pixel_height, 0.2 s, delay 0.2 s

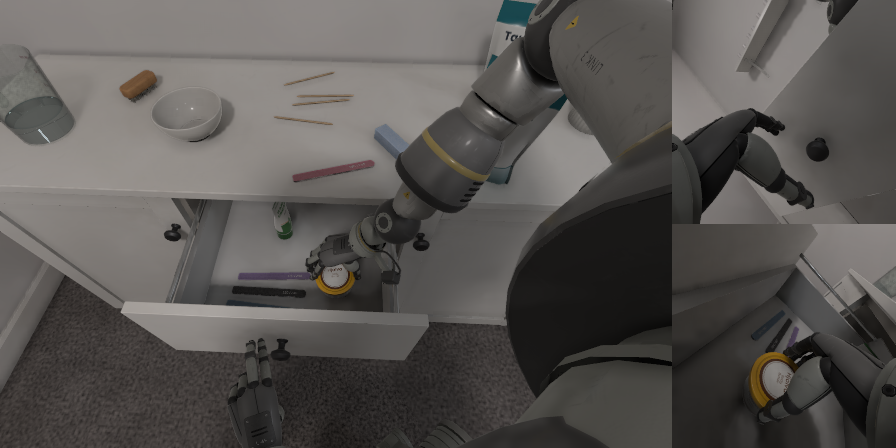R 0 612 296, 0 100 0, -100 0 5, 76, tips 12 -3 105, 18 86 105, 4 85 106, -10 81 102, -23 82 89. L -111 566 105, -21 71 67, 21 71 -68, 81, tips 13 10 103, 19 -88 105, 5 -90 105, -8 -34 55, -18 -33 50. Camera 674, 0 83 56, 100 0 0

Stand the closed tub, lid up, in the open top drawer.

R335276053500500500485t500538497i497484503m502487500r501495501l500500500 L264372107t500501500i500499500m500500500r500500500l500500500
